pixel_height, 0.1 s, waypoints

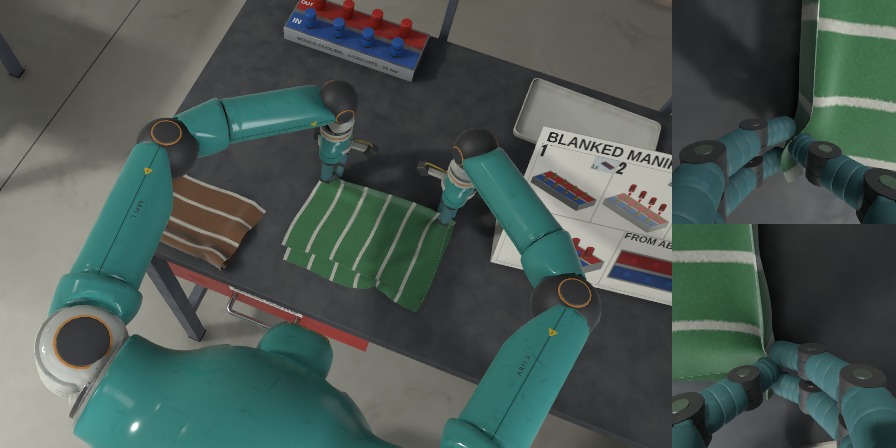R 270 1082 549, 1 100 2, 37 -2 93, 0, tips 0 -11 144, 12 -1 146, -12 -1 145. L 43 1084 638, 1 100 1, -38 1 -93, 0, tips 0 11 144, 12 -1 146, -12 -3 146. Base. Camera 1119, 4 90 43, 100 -4 0

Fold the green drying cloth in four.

R446208033501500500500t500527484i500480488m500481489 L334169029501500500500t500473484i500522487m500521488 B500500500
